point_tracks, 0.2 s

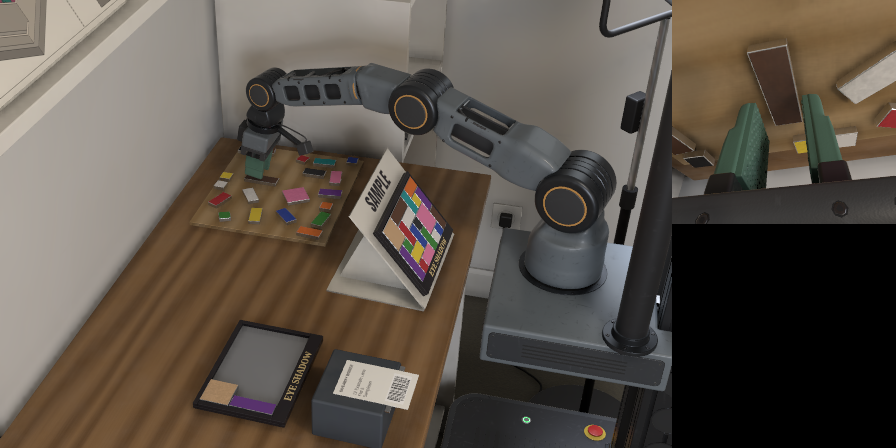R -164 -120 2048, -17 78 61, -30 54 -78, 27. Base. Camera 1111, 1 -82 -57
0: (263.9, 117.2, 1.976)
1: (260.7, 160.0, 2.067)
2: (252.5, 171.2, 2.030)
base: (0.000, 0.000, 0.000)

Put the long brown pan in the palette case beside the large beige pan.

0: (264.6, 121.1, 1.981)
1: (261.2, 163.7, 2.072)
2: (253.2, 175.0, 2.035)
